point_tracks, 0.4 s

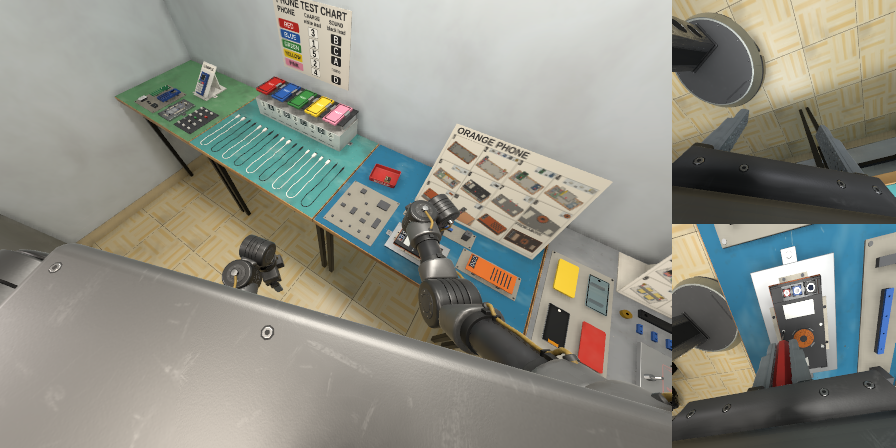R 300 69 831, 0 51 86, 56 -71 43, 16. L -211 178 799, 0 51 86, -38 -80 47, 94. Base. Camera 841, 0 -51 -86
0: (429.4, 225.4, 0.728)
1: (415.7, 245.8, 0.823)
2: (419.7, 238.4, 0.838)
10: (265.6, 261.5, 0.696)
11: (270.5, 259.9, 0.826)
12: (278.8, 289.4, 0.772)
base: (0.000, 0.000, 0.000)

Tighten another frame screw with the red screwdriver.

0: (430.8, 223.0, 0.722)
1: (419.6, 242.5, 0.820)
2: (418.0, 237.4, 0.831)
10: (265.6, 261.5, 0.696)
11: (270.6, 259.9, 0.826)
12: (278.9, 289.4, 0.772)
